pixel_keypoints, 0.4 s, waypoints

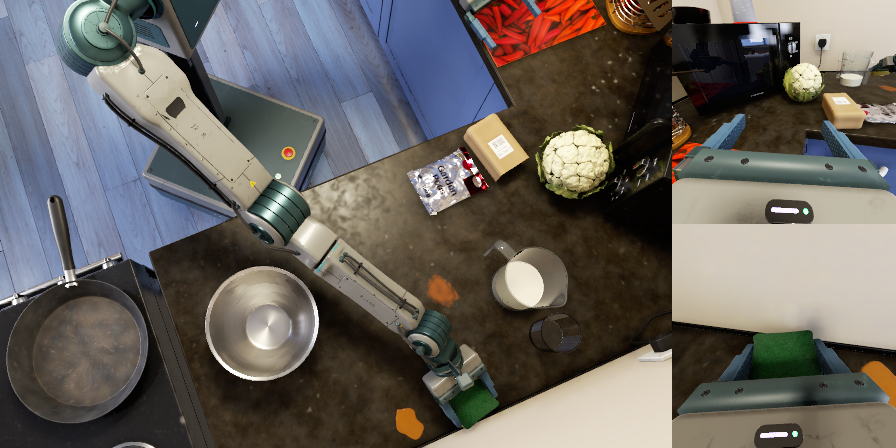R 277 366 1165, 50 77 39, -80 59 -15, 83. L 388 -431 1268, 59 81 0, -81 59 1, 110. Camera 1243, 0 -24 -97

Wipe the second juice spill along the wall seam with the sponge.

R605717501644764499603800502 L643144500
